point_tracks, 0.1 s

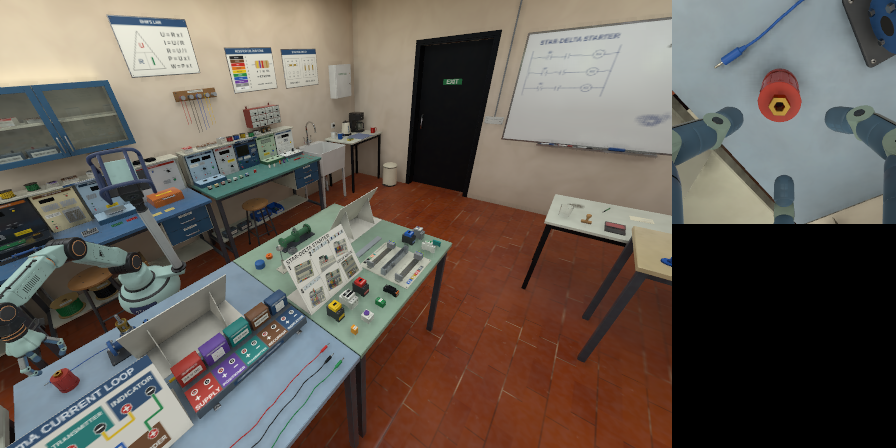R -1080 509 973, 7 85 52, 97 5 -22, 71, tips 0 -44 146, 38 22 146, -38 22 147. Base. Camera 1894, -7 -85 -52
0: (22.0, 339.9, 0.910)
1: (35.6, 357.9, 0.983)
2: (53.4, 362.0, 0.962)
3: (0.000, -0.044, 0.146)
4: (0.038, 0.022, 0.146)
5: (-0.038, 0.022, 0.147)
base: (0.000, 0.000, 0.000)

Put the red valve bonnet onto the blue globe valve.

0: (27.4, 347.1, 0.927)
1: (40.1, 364.4, 0.999)
2: (57.7, 368.7, 0.979)
5: (-0.038, 0.021, 0.146)
